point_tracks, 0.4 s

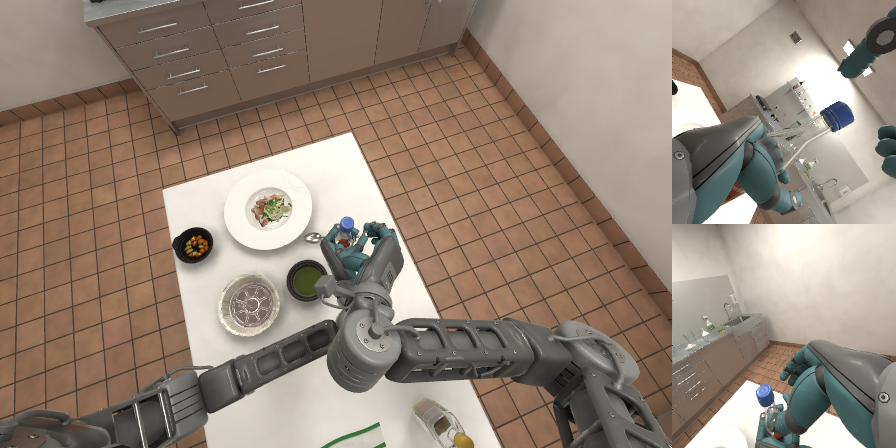R 36 28 536, -39 -29 87, 83 -52 20, 49, tips 15 15 124, 21 79 125, 4 80 125, -12 80 122. L 38 -6 671, 48 -83 28, 87 45 -19, 2, tips 15 -13 124, 20 -28 97, 6 -30 90, -9 -28 87. Base. Head 11 69. Camera 979, 0 -36 -93
0: (391.9, 265.9, 0.431)
1: (339.1, 248.8, 0.529)
2: (370.4, 228.6, 0.543)
3: (0.015, 0.015, 0.124)
4: (0.021, 0.079, 0.125)
5: (0.004, 0.080, 0.125)
6: (-0.012, 0.080, 0.122)
10: (325.7, 266.0, 0.637)
11: (355.9, 222.3, 0.669)
12: (347.5, 218.1, 0.673)
13: (0.015, -0.013, 0.124)
14: (0.020, -0.028, 0.097)
15: (0.006, -0.030, 0.090)
16: (-0.009, -0.028, 0.087)
base: (0.000, 0.000, 0.000)
head: (0.200, 1.202)

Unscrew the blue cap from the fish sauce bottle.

0: (392.2, 266.1, 0.431)
1: (339.3, 249.0, 0.529)
2: (370.7, 228.7, 0.543)
10: (326.0, 266.1, 0.637)
11: (355.8, 222.2, 0.669)
12: (348.0, 218.3, 0.673)
13: (0.013, -0.016, 0.125)
14: (0.020, -0.025, 0.094)
15: (0.006, -0.029, 0.086)
16: (-0.009, -0.025, 0.081)
base: (-0.007, 0.009, -0.045)
